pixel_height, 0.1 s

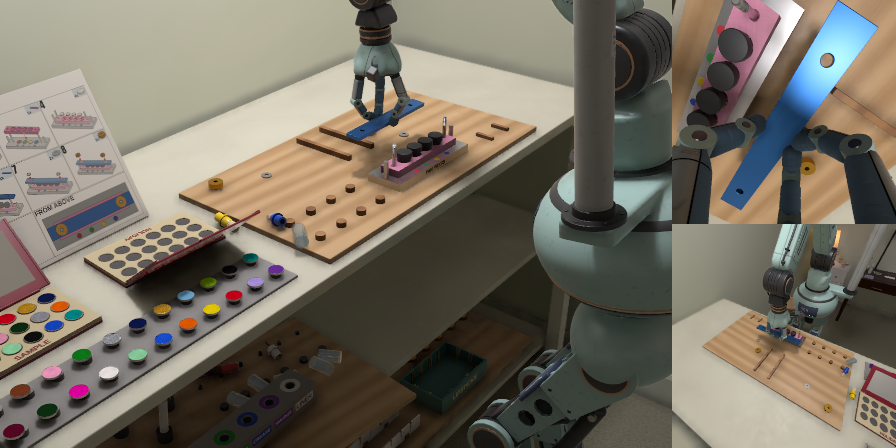R 79 683 1607, 8 100 -5, -79 9 61, 20, tips 0 -27 147, 7 12 140, -6 12 140. Base. Camera 779, -1 50 87, 100 1 0

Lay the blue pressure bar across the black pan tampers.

R400118104498503496485t500528487i486484488m513484489
